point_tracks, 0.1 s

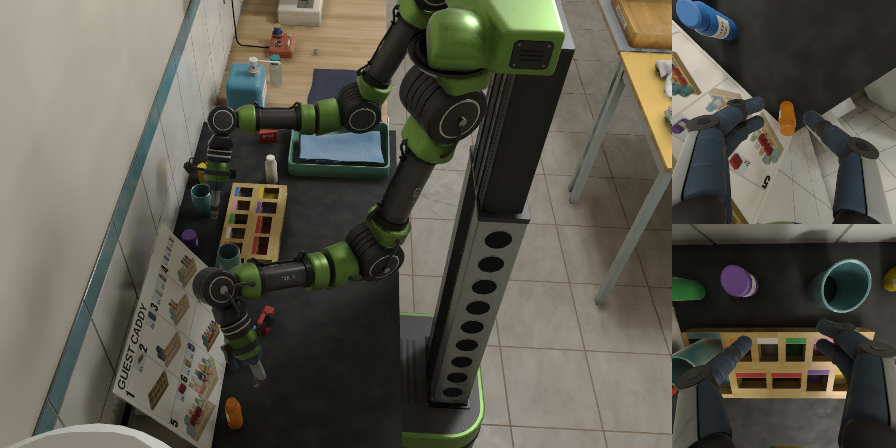R -317 -56 1797, -17 66 73, -4 -75 66, 71, tips 0 -45 145, 12 44 147, -12 44 146. L -186 309 1427, -2 67 75, 67 56 -49, 43, tips 0 30 146, 12 -29 147, -12 -30 147. Base. Camera 1416, 2 -67 -74
0: (216.9, 169.1, 1.709)
1: (213.3, 214.6, 1.766)
2: (216.1, 189.4, 1.827)
3: (0.000, -0.045, 0.145)
4: (0.012, 0.044, 0.147)
5: (-0.012, 0.044, 0.146)
10: (241.5, 339.7, 1.337)
11: (255.4, 380.7, 1.411)
12: (237.4, 360.7, 1.442)
13: (0.000, 0.030, 0.146)
14: (0.012, -0.029, 0.147)
15: (-0.012, -0.030, 0.147)
base: (0.000, 0.000, 0.000)

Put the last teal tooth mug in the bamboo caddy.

0: (215.2, 164.8, 1.722)
1: (209.3, 209.6, 1.779)
2: (213.1, 184.6, 1.840)
4: (0.012, 0.043, 0.147)
10: (241.6, 339.7, 1.337)
11: (255.4, 380.6, 1.412)
12: (237.4, 360.7, 1.442)
15: (-0.012, -0.029, 0.147)
